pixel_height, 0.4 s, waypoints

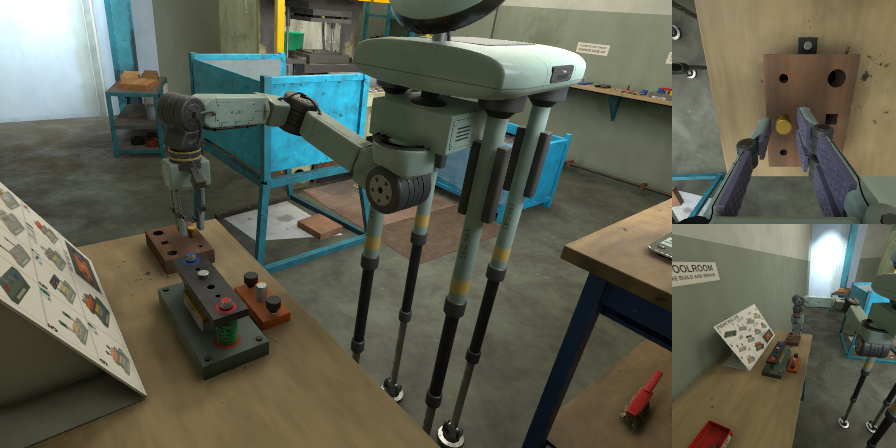R -289 456 876, 0 100 0, -82 0 -58, 29. Base. Camera 523, 3 44 90, 100 -7 0

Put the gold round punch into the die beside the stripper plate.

R190222067500499500483 B500500500
